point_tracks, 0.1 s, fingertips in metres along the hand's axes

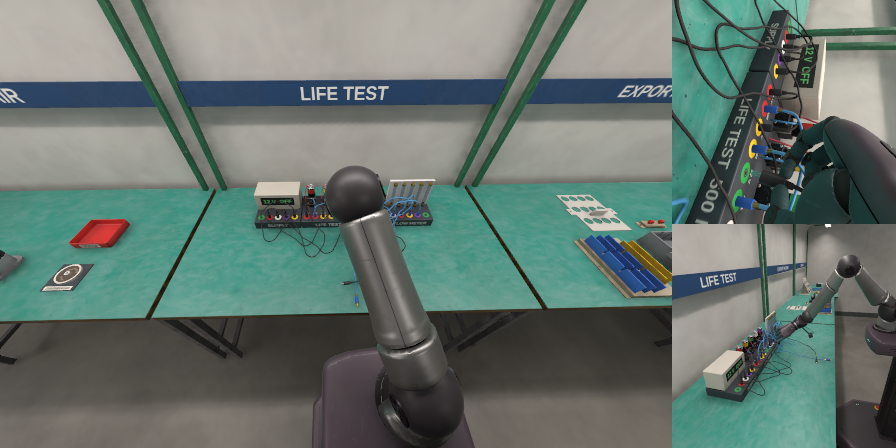R 39 -32 931, 15 -10 98, -96 -24 12, 2, tips 20 34 106, 20 56 108, 7 45 63, -10 43 56, -22 42 50. Base. Camera 783, 0 -67 -74
0: (340.7, 217.3, 0.813)
1: (346.9, 215.9, 0.929)
2: (341.8, 214.7, 0.932)
3 thumb: (0.020, 0.034, 0.106)
4 index: (0.020, 0.056, 0.108)
5 middle: (0.007, 0.045, 0.063)
6 ring: (-0.010, 0.043, 0.056)
7 little: (-0.022, 0.042, 0.050)
base: (0.000, 0.000, 0.000)

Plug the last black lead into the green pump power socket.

0: (339.2, 218.2, 0.843)
1: (343.4, 211.6, 0.957)
2: (338.7, 210.9, 0.958)
3 thumb: (0.020, 0.038, 0.103)
4 index: (0.020, 0.048, 0.104)
6 ring: (-0.010, 0.043, 0.055)
